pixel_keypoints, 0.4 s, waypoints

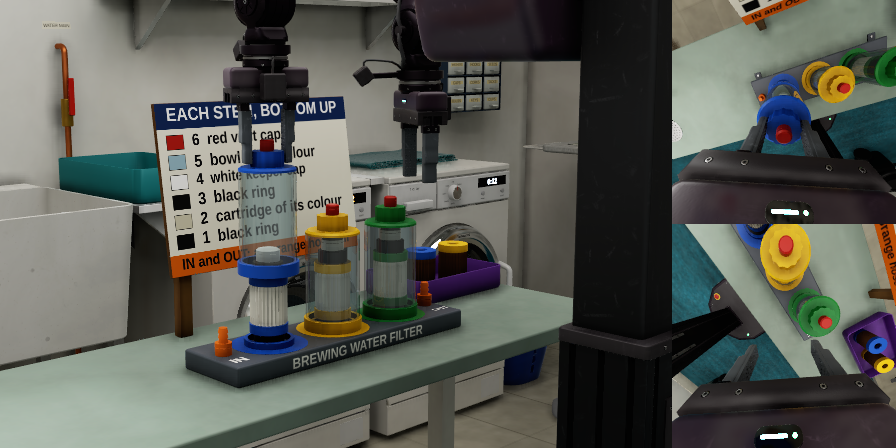R 125 -79 1533, 1 99 17, -27 -16 95, 76. L -96 -97 1422, 0 99 16, 94 -6 34, 47. Base. Camera 1218, 0 -99 -16

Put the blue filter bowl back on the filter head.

R582301500 L430346509450471508412475510 B500500500
